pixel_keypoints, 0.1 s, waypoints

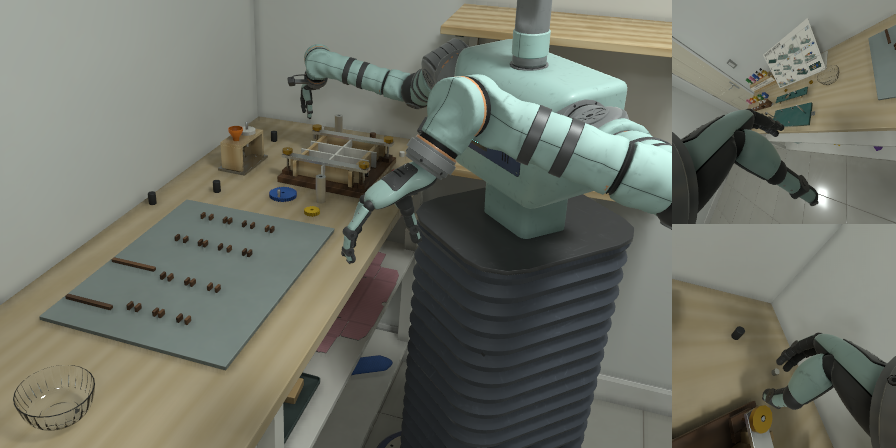R -82 -325 2085, -2 88 48, -21 -47 86, 36, tips 13 15 104, 20 63 105, 5 64 105. L 61 26 932, -2 88 48, 91 -19 38, 81, tips 13 10 103, 18 -89 104, 3 -90 105. Base. Camera 828, 2 -88 -48

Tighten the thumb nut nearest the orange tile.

R472271499475338497469327500t500498500i500502500m500502500 L550401500579517500511540500 B500501500
